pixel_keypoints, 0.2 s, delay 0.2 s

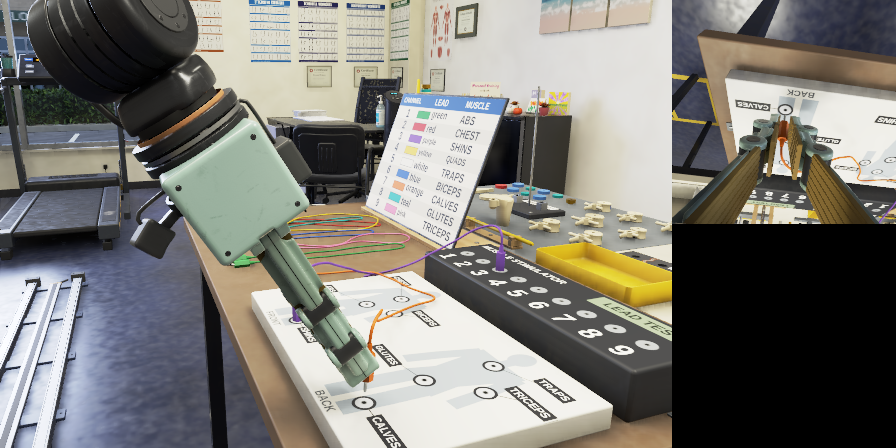R 12 122 531, 50 77 39, -34 -24 91, 12. Base. Camera 1117, 0 -97 -25

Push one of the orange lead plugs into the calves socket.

R443571507515718517507703496 B500500500
